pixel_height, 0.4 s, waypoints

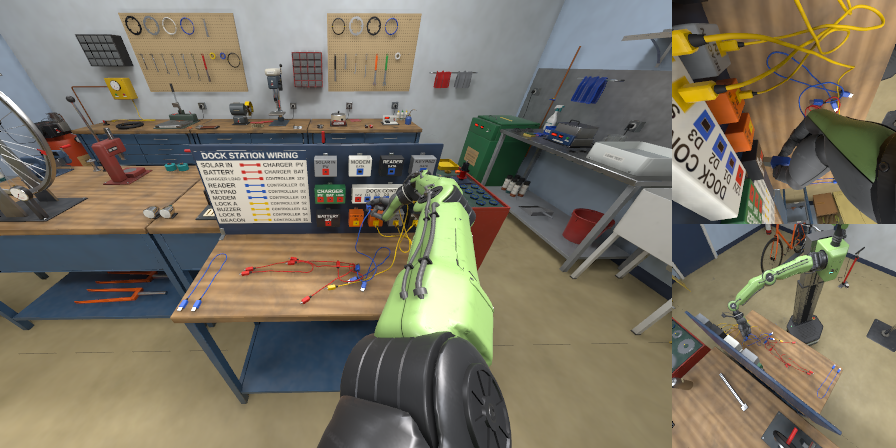R 126 443 734, -80 17 58, -5 94 -35, 1, tips 16 36 124, 18 59 125, 7 45 62, -10 43 56. Base. Head -60 36. Camera 664, 0 58 81, 100 0 0

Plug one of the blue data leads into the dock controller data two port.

R369195268500500500499t502518493i502480492m500500500r500500500 B500500500
